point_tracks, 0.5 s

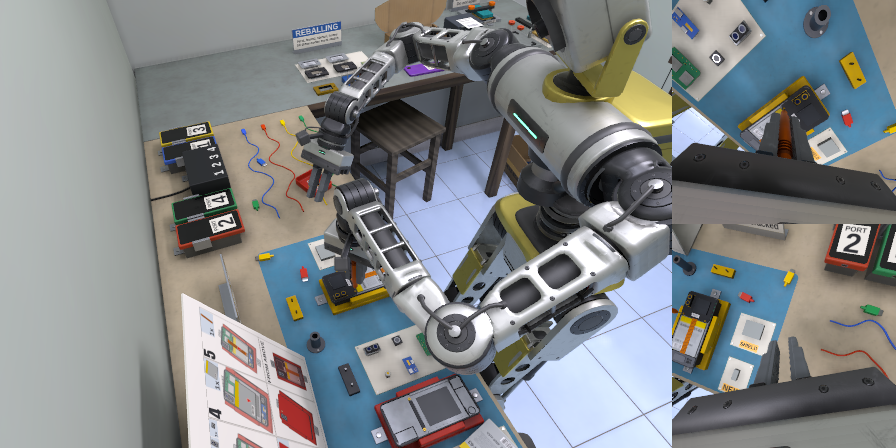R -49 -69 1065, -29 89 35, -77 -44 46, 14. L 39 104 918, 3 70 71, -86 -34 37, 14. Base. Camera 1615, -3 -70 -71
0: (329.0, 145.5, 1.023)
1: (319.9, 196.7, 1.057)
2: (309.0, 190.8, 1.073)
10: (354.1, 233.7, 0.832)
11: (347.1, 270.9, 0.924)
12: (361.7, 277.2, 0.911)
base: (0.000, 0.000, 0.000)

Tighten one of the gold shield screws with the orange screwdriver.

0: (328.8, 145.6, 1.023)
1: (319.7, 196.7, 1.057)
2: (308.9, 190.8, 1.073)
10: (354.1, 234.6, 0.835)
11: (354.5, 271.1, 0.927)
12: (354.1, 278.9, 0.913)
